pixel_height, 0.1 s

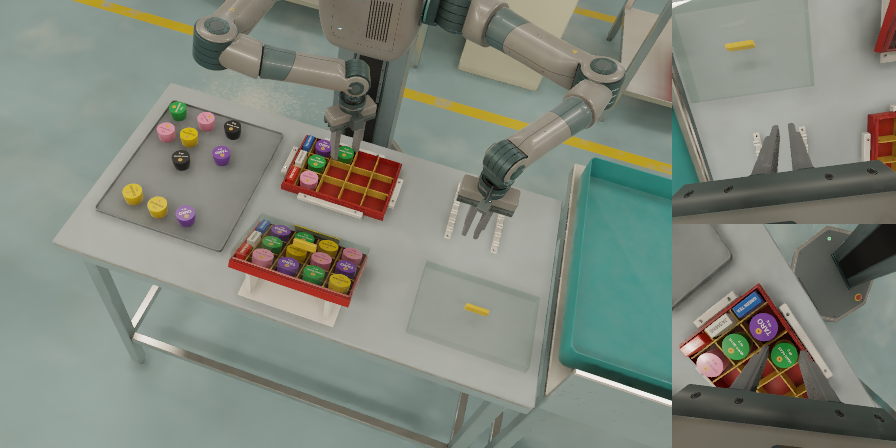R 129 1232 1121, 0 100 0, 88 0 48, 56. L 429 1175 830, 0 100 0, -95 0 31, 17. Base. Camera 1277, 7 81 58, 100 -8 0

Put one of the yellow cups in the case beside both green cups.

R343144065 L470230102 B500500500
